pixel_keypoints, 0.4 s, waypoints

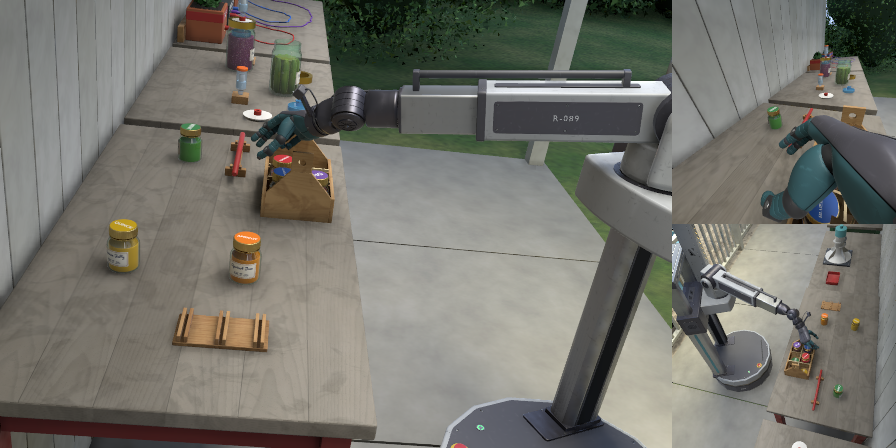R -159 -164 1553, -77 61 17, -19 -47 86, 62, tips 15 9 122, 24 86 123, 6 86 123, -9 31 78, -18 32 70. Base. Camera 1523, 12 -88 -45

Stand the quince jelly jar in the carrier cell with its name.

R448343443407415445403393443t500500500i500500500m500500500r500500499l500501501
